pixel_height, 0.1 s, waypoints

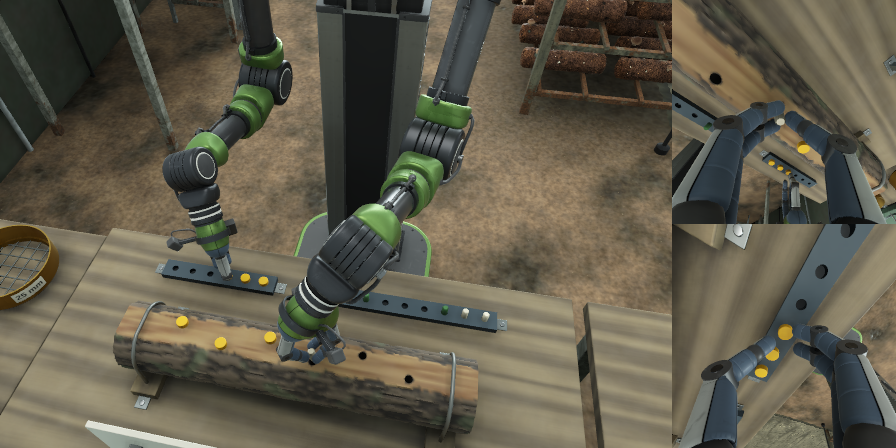R -249 892 606, 0 100 0, -39 0 92, 18, tips 0 -18 146, 12 18 147, -12 17 146. L -56 771 359, -5 100 -3, -88 -5 -47, 1, tips 0 9 145, 12 -8 147, -12 -11 147. Base. Camera 945, -1 78 63, 100 2 0

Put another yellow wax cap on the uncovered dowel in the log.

R224267052499499500501t500500499i500500500m500501500 L309351174500499500499t500497499i500501499m500502499 B500500500
